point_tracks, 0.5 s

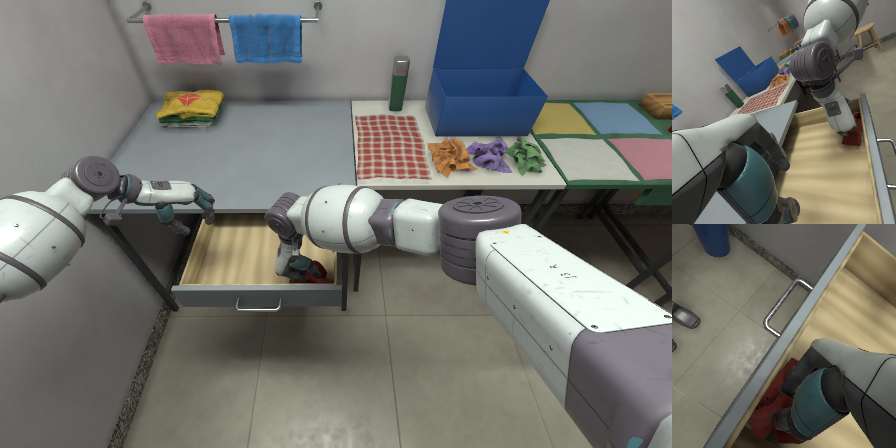R -71 153 961, 62 50 61, -79 43 45, 3, tips 22 43 154, 30 67 156, 6 66 155. L -370 -2 861, 11 60 79, -81 51 -28, 40, tips 22 -28 153, 30 -88 155, 6 -88 154. Base. Head 0 49. Camera 1543, 0 -66 -75
0: (281.5, 257.1, 0.888)
1: (313.8, 273.6, 0.956)
2: (307.8, 276.4, 0.966)
3: (0.022, 0.043, 0.154)
4: (0.030, 0.067, 0.156)
5: (0.006, 0.066, 0.155)
10: (171.9, 191.2, 0.767)
11: (184.0, 228.0, 0.853)
12: (205.3, 216.4, 0.870)
13: (0.022, -0.028, 0.153)
14: (0.030, -0.088, 0.155)
15: (0.006, -0.088, 0.154)
base: (0.000, 0.000, 0.000)
head: (-0.001, 0.849)

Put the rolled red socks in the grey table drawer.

0: (289.4, 253.1, 0.876)
1: (317.0, 272.9, 0.954)
2: (301.6, 277.0, 0.967)
3: (0.022, 0.032, 0.153)
4: (0.030, 0.086, 0.155)
5: (0.006, 0.084, 0.154)
10: (171.7, 191.3, 0.767)
11: (183.8, 228.1, 0.853)
12: (205.3, 216.4, 0.870)
13: (0.022, -0.027, 0.153)
